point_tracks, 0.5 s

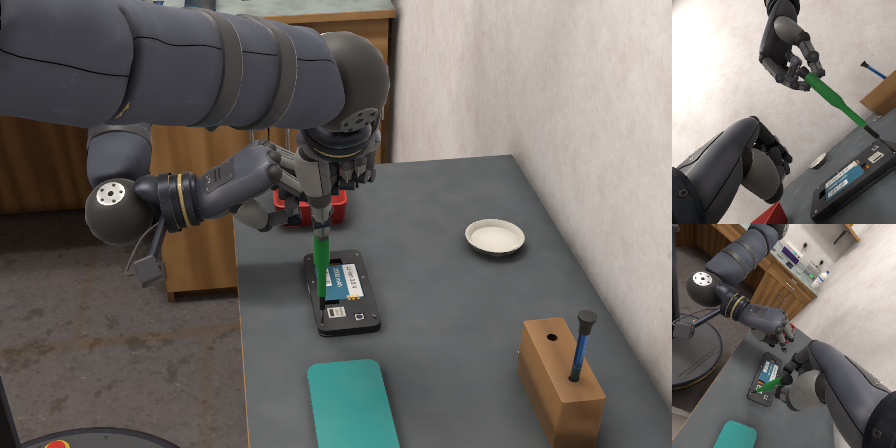R -13 -3 845, 2 82 57, -6 -57 82, 1, tips 16 37 124, 16 62 125, 7 45 63, -10 43 56, -22 42 51. L -15 -18 977, 85 29 44, -50 69 52, 0, tips 21 -44 81, 17 -48 124, 6 -44 74, -10 -40 66, -23 -38 60. Base. Camera 1489, -1 -83 -56
0: (317.0, 107.8, 0.777)
1: (321.8, 225.9, 0.836)
2: (320.9, 213.6, 0.854)
3: (0.016, 0.037, 0.124)
4: (0.016, 0.062, 0.125)
5: (0.007, 0.045, 0.063)
6: (-0.010, 0.043, 0.056)
7: (-0.022, 0.042, 0.051)
10: (223.3, 172.7, 0.925)
11: (316.7, 213.3, 0.983)
12: (325.6, 200.8, 0.972)
13: (0.021, -0.044, 0.081)
14: (0.017, -0.048, 0.124)
15: (0.006, -0.044, 0.074)
16: (-0.010, -0.040, 0.066)
17: (-0.023, -0.038, 0.060)
base: (0.000, 0.000, 0.000)

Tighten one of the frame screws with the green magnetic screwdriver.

0: (314.3, 110.7, 0.779)
1: (316.7, 228.2, 0.839)
2: (322.4, 216.8, 0.855)
3: (0.018, 0.056, 0.117)
4: (0.018, 0.044, 0.118)
6: (-0.010, 0.042, 0.056)
7: (-0.021, 0.041, 0.051)
10: (223.9, 172.9, 0.925)
11: (317.2, 213.5, 0.983)
12: (326.1, 201.0, 0.972)
14: (0.017, -0.048, 0.125)
15: (0.006, -0.044, 0.075)
